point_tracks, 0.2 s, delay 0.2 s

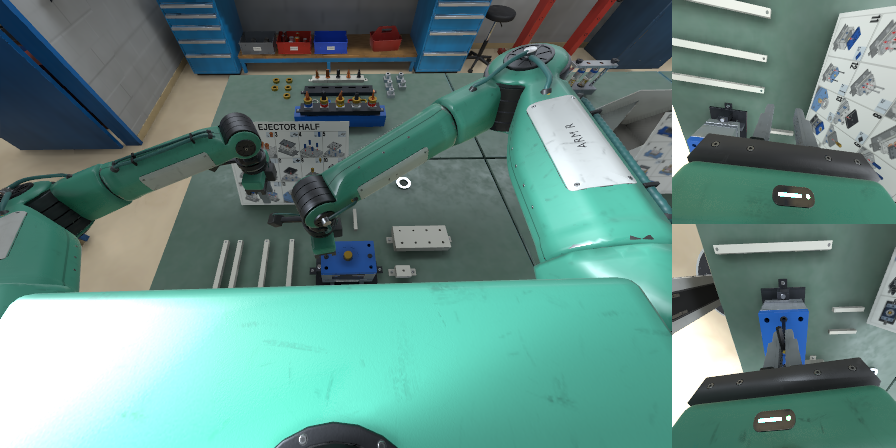R -29 59 579, 3 47 88, -16 -87 47, 5. L -201 -87 657, 0 47 88, -1 -88 47, 30. Base. Head -2 61. Camera 747, 0 -48 -88
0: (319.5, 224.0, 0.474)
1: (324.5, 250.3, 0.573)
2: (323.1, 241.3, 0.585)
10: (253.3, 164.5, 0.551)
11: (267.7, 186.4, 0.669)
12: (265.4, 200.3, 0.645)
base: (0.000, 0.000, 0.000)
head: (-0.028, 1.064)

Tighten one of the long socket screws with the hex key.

0: (319.6, 225.4, 0.481)
1: (324.3, 250.5, 0.581)
2: (323.6, 243.3, 0.591)
10: (253.3, 164.4, 0.551)
11: (267.7, 186.4, 0.669)
12: (265.4, 200.3, 0.645)
